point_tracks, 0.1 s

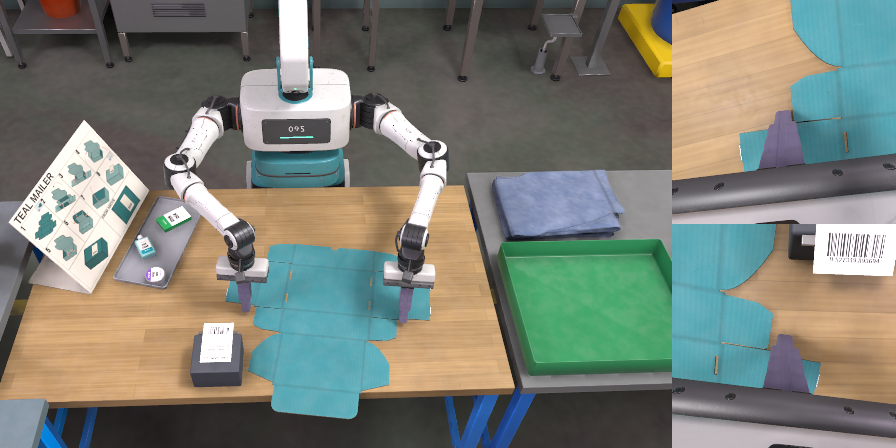R -245 224 1769, -3 76 65, -100 -6 4, 0. L 182 252 1755, -5 85 53, -100 -7 2, 0. Base. Camera 1491, 2 -67 -74
0: (242.3, 274.1, 1.691)
1: (248.9, 305.4, 1.769)
2: (241.7, 304.9, 1.769)
10: (407.0, 280.5, 1.692)
11: (398.5, 315.7, 1.755)
12: (405.9, 316.3, 1.755)
base: (0.000, 0.000, 0.000)

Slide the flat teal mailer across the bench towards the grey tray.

0: (245.1, 275.6, 1.702)
1: (251.4, 307.2, 1.779)
2: (244.2, 306.5, 1.780)
10: (407.3, 283.9, 1.700)
11: (398.9, 320.2, 1.759)
12: (406.4, 320.8, 1.758)
